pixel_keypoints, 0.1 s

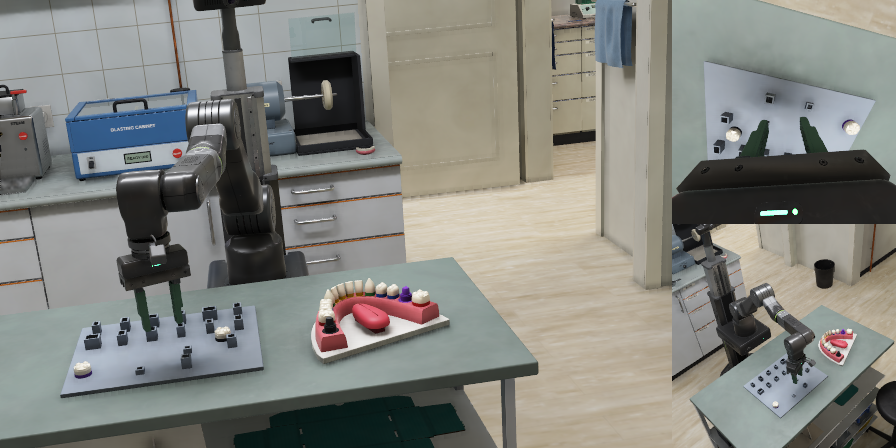R -297 163 1542, 9 95 30, -90 21 -38, 45. Base. Camera 1567, -8 -95 -30

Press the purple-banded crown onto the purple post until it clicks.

R284550499313640500276655498 B500500500
